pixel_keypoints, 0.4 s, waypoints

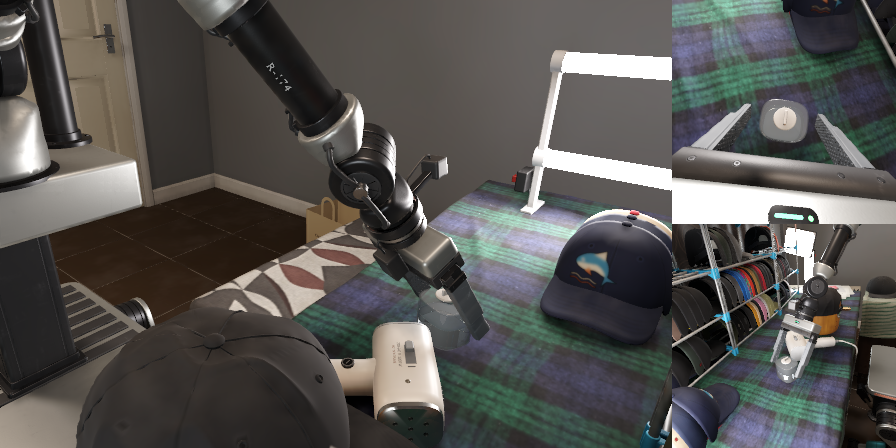R 158 116 677, 47 65 59, 50 35 -79, 108. Camera 417, 2 -92 -40

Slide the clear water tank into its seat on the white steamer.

R569581515582608515642676516
